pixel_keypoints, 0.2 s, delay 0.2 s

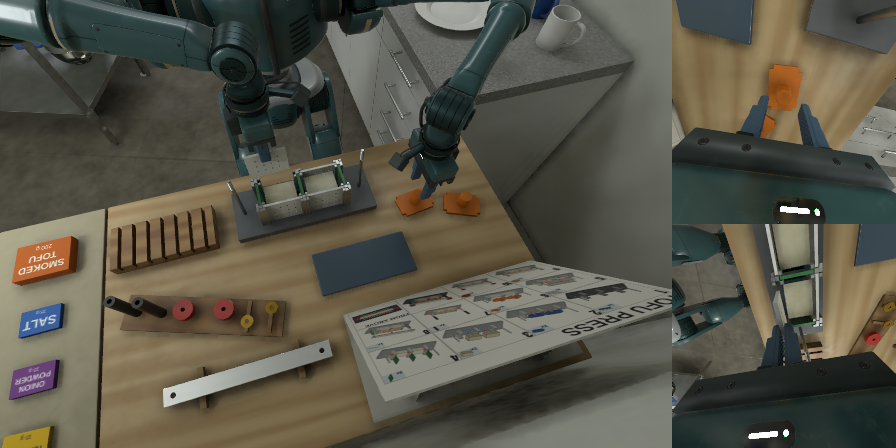R -139 -137 631, -1 46 89, 32 84 -43, 4. L 184 -86 704, 1 45 89, -28 -86 44, 42. Base. Camera 669, -1 -45 -89

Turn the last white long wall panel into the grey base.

R422327521433392516435401520 L598385500 B500500500
